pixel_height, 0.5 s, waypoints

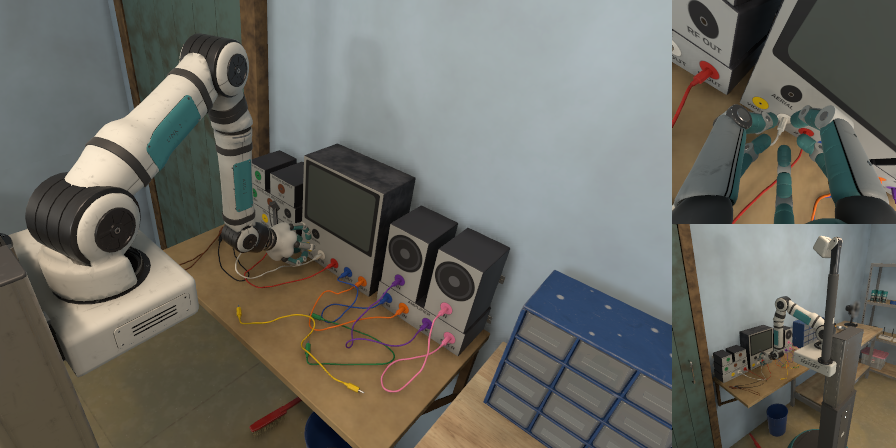R -44 751 1020, 58 53 61, 58 26 -77, 34, tips 0 -26 146, 25 -8 146, 15 20 146, -14 20 146, -24 -8 146. Base. Camera 853, 4 55 83, 100 -7 0

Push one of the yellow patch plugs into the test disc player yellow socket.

R302244101499500501502t500500501i499501501m501501501r499501501l500500501 B500500500
